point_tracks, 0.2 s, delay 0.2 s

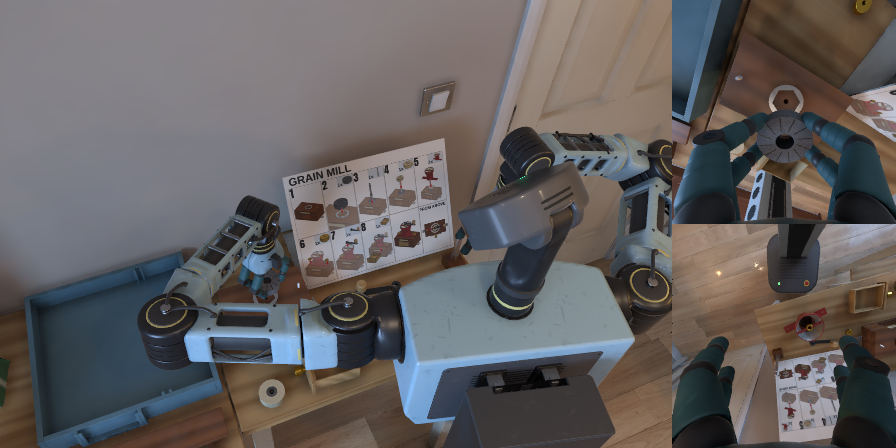R 306 27 1144, -2 64 77, -99 9 -9, 112, tips 19 -66 131, 19 66 131, -19 66 131, -19 -66 131. L -154 126 1325, -1 64 77, 63 -59 50, 31, tips 20 24 129, 19 -23 130, -19 -27 130, -19 28 130. Base. Camera 1274, 2 -64 -77
0: (510.9, 194.7, 1.051)
1: (528.9, 234.0, 1.150)
2: (462.1, 240.3, 1.138)
3: (0.019, -0.066, 0.131)
4: (0.019, 0.066, 0.131)
5: (-0.019, 0.066, 0.131)
6: (-0.019, -0.066, 0.131)
10: (260.8, 247.0, 1.232)
11: (273.2, 272.9, 1.337)
12: (257.2, 287.6, 1.312)
13: (0.020, 0.024, 0.129)
14: (0.019, -0.023, 0.130)
15: (-0.019, -0.027, 0.130)
16: (-0.019, 0.028, 0.130)
base: (0.000, 0.000, 0.000)

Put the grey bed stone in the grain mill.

0: (511.0, 194.7, 1.051)
1: (528.9, 234.1, 1.150)
2: (462.1, 240.3, 1.138)
10: (257.9, 256.2, 1.275)
11: (268.7, 283.1, 1.376)
12: (257.1, 292.9, 1.358)
13: (0.018, 0.001, 0.120)
14: (0.021, 0.015, 0.109)
15: (-0.017, 0.017, 0.105)
16: (-0.017, -0.015, 0.106)
